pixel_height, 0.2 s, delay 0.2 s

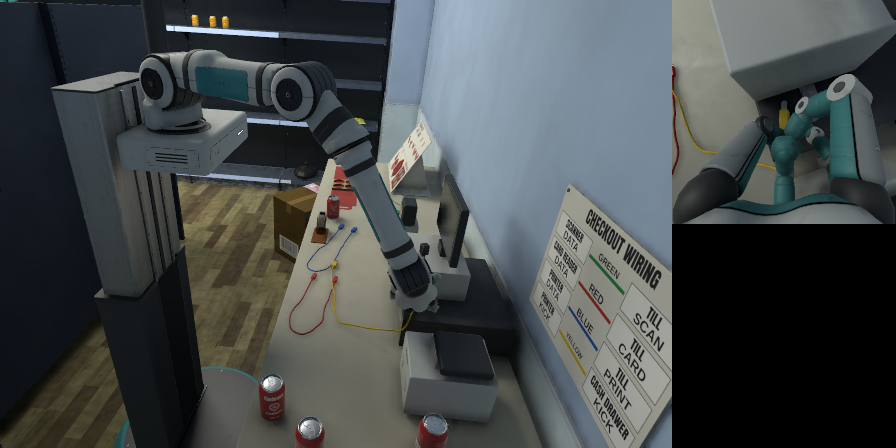R 238 637 830, 27 73 63, 31 55 -77, 29, tips 0 20 116, 19 -10 106, 13 18 146, 15 -20 82, -21 -7 147. Base. Camera 760, 2 46 89, 100 -5 0

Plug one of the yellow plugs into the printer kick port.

R414298122500499500501t500502496i500500499m500500500r499501508l501500500 B500500500
